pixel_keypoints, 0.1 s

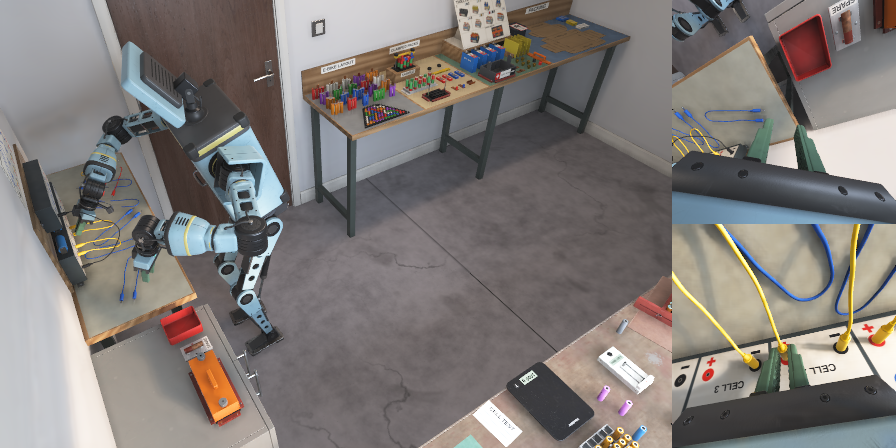R -1058 29 2024, -48 81 34, 52 57 -63, 12. L -611 163 1605, -24 69 68, -11 68 -73, 30. Base. Camera 1432, -2 -73 -68

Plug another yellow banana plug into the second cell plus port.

R248475497239510495240513499 L312537500310582500316564500
